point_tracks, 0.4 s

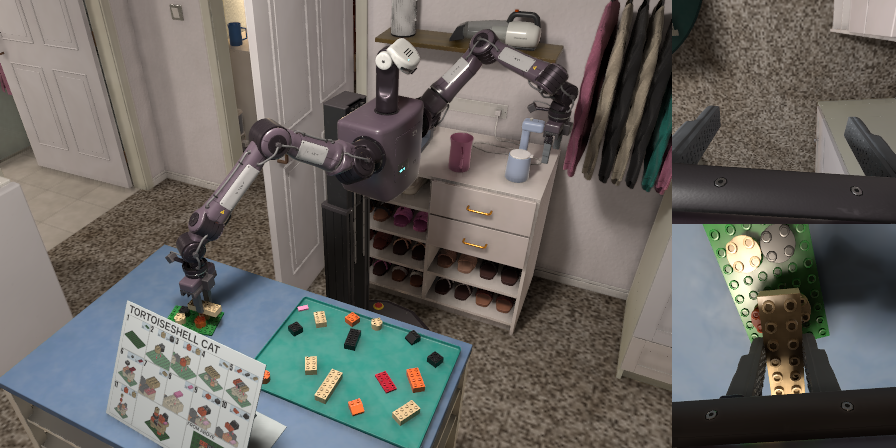R -384 234 1648, 3 82 57, 40 -53 75, 30. L 715 -238 1888, 3 82 57, 57 -48 67, 110. Base. Camera 2036, -3 -82 -57
0: (195.7, 271.4, 1.580)
1: (197.9, 309.1, 1.629)
2: (207.7, 298.0, 1.667)
10: (557.2, 118.0, 1.820)
11: (556.1, 143.9, 1.931)
12: (543.7, 159.4, 1.844)
base: (0.000, 0.000, 0.000)

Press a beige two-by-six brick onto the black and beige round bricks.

0: (184.1, 269.6, 1.607)
1: (189.9, 303.4, 1.667)
2: (192.8, 298.8, 1.683)
10: (557.2, 118.0, 1.819)
11: (556.1, 143.9, 1.931)
12: (543.7, 159.4, 1.844)
